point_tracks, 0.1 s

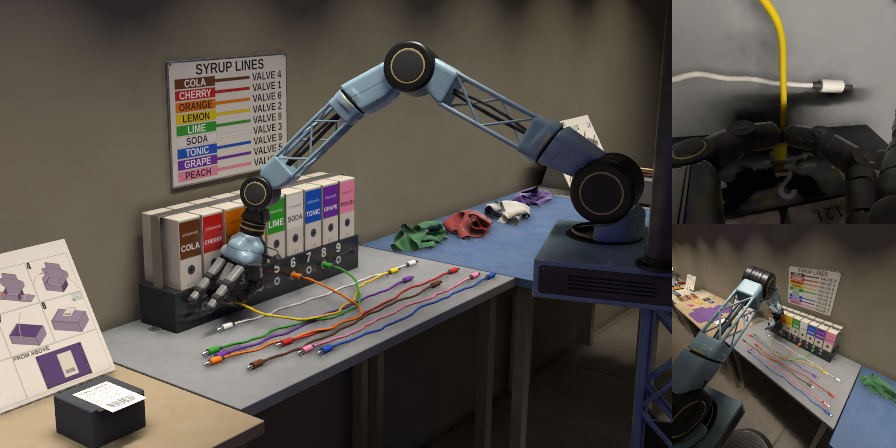R -247 190 2289, -24 96 15, -58 -2 -82, 2, tips 0 -16 158, 30 116 164, 0 10 160, -30 115 165. Base. Camera 781, 0 -97 -24
0: (244.7, 254.2, 2.271)
1: (236.4, 301.1, 2.298)
2: (230.3, 301.6, 2.280)
3: (0.000, -0.016, 0.158)
4: (0.030, 0.116, 0.164)
5: (0.000, 0.010, 0.160)
6: (-0.030, 0.115, 0.165)
base: (0.000, 0.000, 0.000)

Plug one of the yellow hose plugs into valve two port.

0: (243.9, 253.2, 2.272)
1: (237.4, 299.8, 2.306)
2: (227.3, 300.7, 2.275)
3: (0.000, -0.021, 0.158)
4: (0.030, 0.125, 0.158)
5: (0.000, 0.020, 0.161)
6: (-0.030, 0.121, 0.160)
